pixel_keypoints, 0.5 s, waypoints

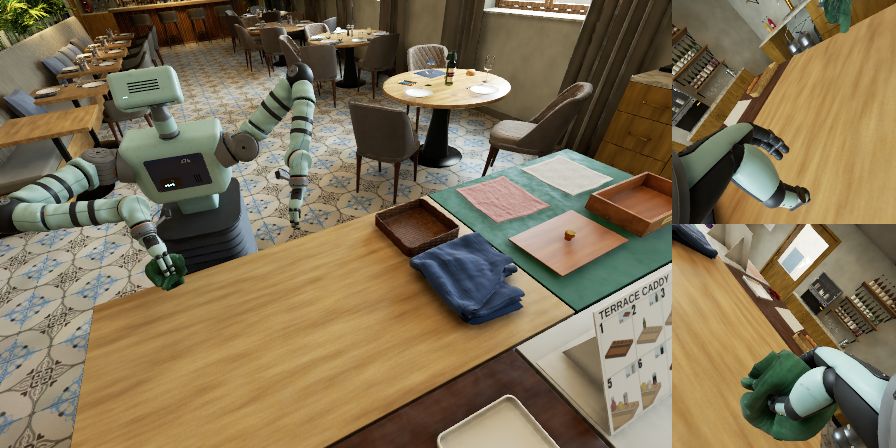R -478 133 948, 17 85 50, 57 33 -75, 12, tips 13 28 104, 18 51 105, 3 53 105. L -130 -10 1111, 6 78 62, 5 -62 78, 48, tips 12 -9 105, 18 -70 105, 4 -70 105. Base. Camera 853, -6 -78 -62

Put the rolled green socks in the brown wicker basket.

R315515500333566495334570504t502516494i499490496m500494497 L455449499462484503458505496t500500500i500499500m500500500 B499518502
